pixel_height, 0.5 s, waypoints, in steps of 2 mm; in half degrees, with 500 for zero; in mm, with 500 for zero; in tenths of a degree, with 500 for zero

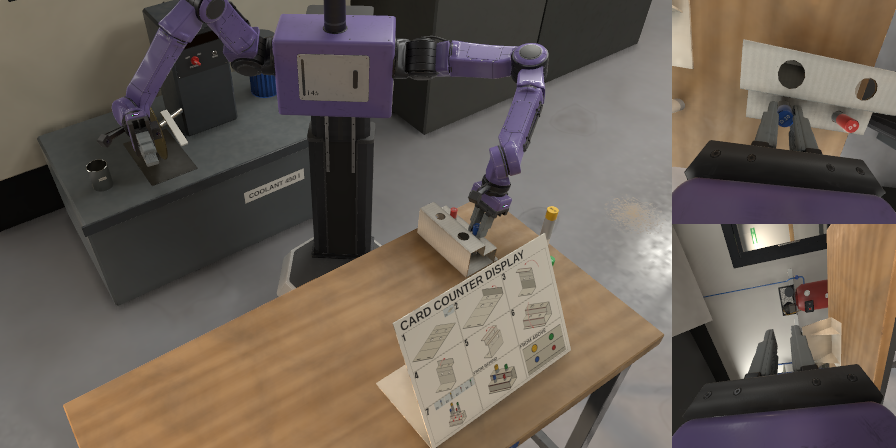R -447 906 1180, 43 -1 -90, -1 100 -1, 22. L 348 1159 1178, -20 97 -14, -55 1 83, 20. Base. Camera 2127, -1 69 72, 100 2 0

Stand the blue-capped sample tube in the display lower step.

R150155610500499500500 L477229482501500501517 B500500500
